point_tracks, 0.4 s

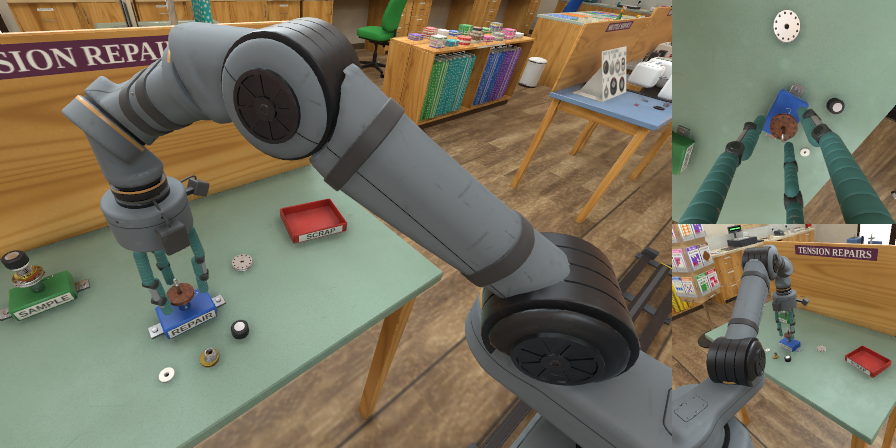R -267 111 553, -7 76 65, 95 -14 27, 58. Base. Camera 1400, 7 -76 -65
0: (159.1, 236.7, 0.475)
1: (153.3, 292.8, 0.542)
2: (202.9, 283.9, 0.563)
base: (0.000, 0.000, 0.000)

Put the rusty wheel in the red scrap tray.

0: (158.6, 236.8, 0.475)
1: (160.2, 291.5, 0.545)
2: (195.2, 285.3, 0.560)
